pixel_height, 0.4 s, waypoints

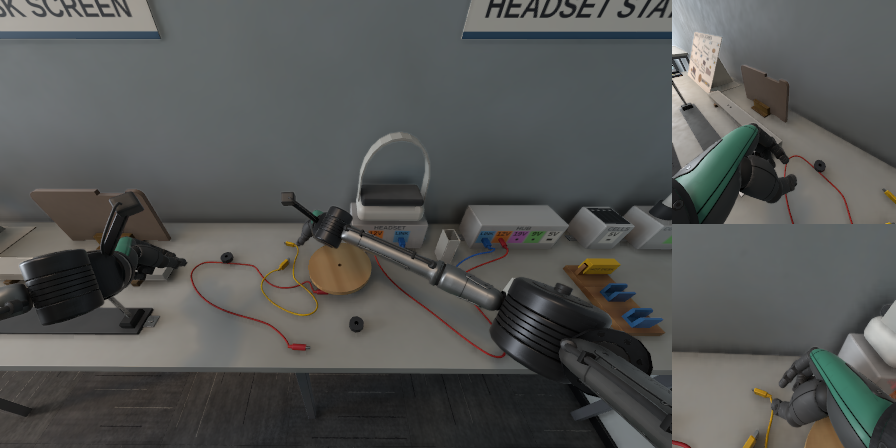R -90 472 483, -53 83 15, 28 1 96, 8, tips 15 30 125, 16 63 126, 6 44 74, -10 40 66, -21 39 60. L -317 375 325, 31 80 52, 86 0 -50, 8, tips 15 -30 125, 15 -63 126, 6 -43 74, -10 -40 66, -22 -39 60. Base. Head 0 35. Camera 522, 0 66 75, 100 0 0

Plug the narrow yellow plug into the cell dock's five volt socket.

R292239026501501500499t500501500i500500500m500500501r500500500l500500500 L173258146500500500499t500500500i500500500m500500500r500500500l500500500 B500500500
